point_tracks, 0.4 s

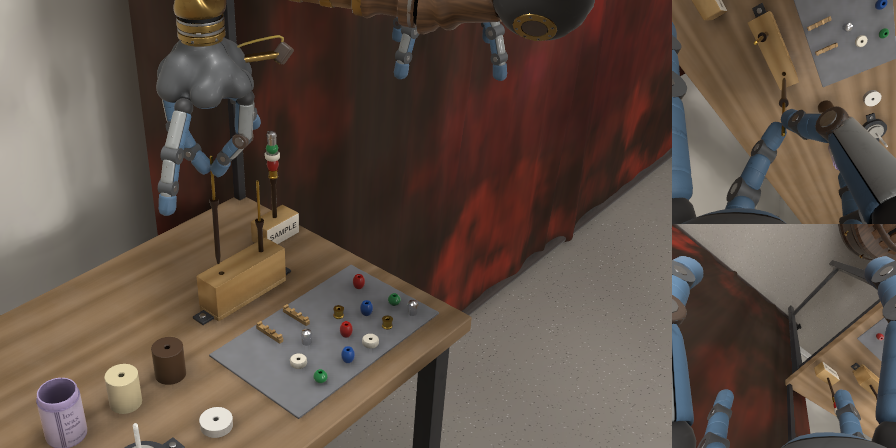R 184 -287 1488, 0 84 55, -73 37 -57, 195, tips 0 -110 179, 109 0 179, 0 109 179, -109 0 179. L -171 -84 1232, -1 84 54, 93 21 -31, 0, tips 0 9 178, 129 0 171, 0 -10 178, -117 0 176. Camera 852, 0 -84 -55
0: (451.4, -22.0, 1.422)
1: (487.3, 33.1, 1.550)
2: (401.4, 67.3, 1.426)
3: (0.000, -0.110, 0.179)
4: (0.109, 0.000, 0.179)
5: (0.000, 0.109, 0.179)
6: (-0.109, 0.000, 0.179)
10: (204.3, 81.0, 1.167)
11: (217.0, 163.3, 1.229)
12: (204.1, 160.6, 1.235)
13: (0.000, 0.009, 0.178)
14: (0.129, 0.000, 0.171)
15: (0.000, -0.010, 0.178)
16: (-0.117, 0.000, 0.176)

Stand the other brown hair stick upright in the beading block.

0: (451.3, -22.0, 1.423)
1: (487.2, 33.1, 1.550)
2: (401.3, 67.3, 1.427)
10: (203.1, 84.5, 1.170)
11: (216.0, 166.2, 1.233)
12: (203.1, 163.4, 1.239)
13: (0.000, 0.005, 0.176)
14: (0.130, 0.000, 0.171)
15: (0.000, -0.002, 0.174)
16: (-0.116, 0.000, 0.176)
